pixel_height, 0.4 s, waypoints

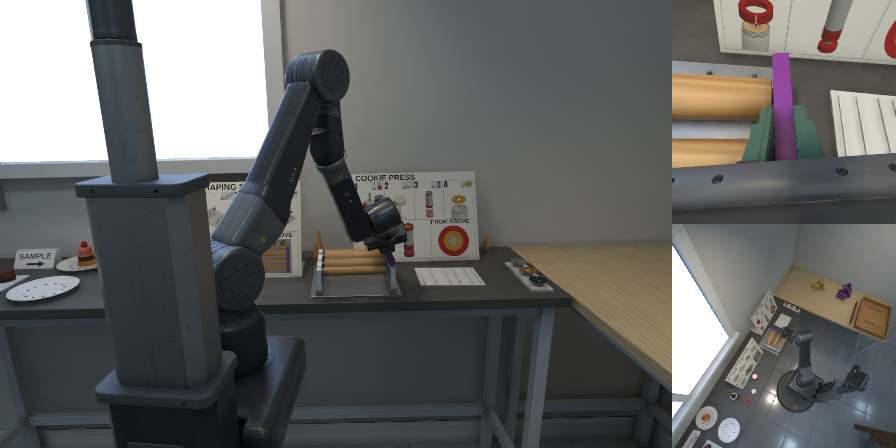R 138 391 1183, 13 63 77, 97 -23 2, 18. Base. Camera 496, -1 26 97, 100 2 0

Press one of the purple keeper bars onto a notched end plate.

R386249099500500500482 B500500500
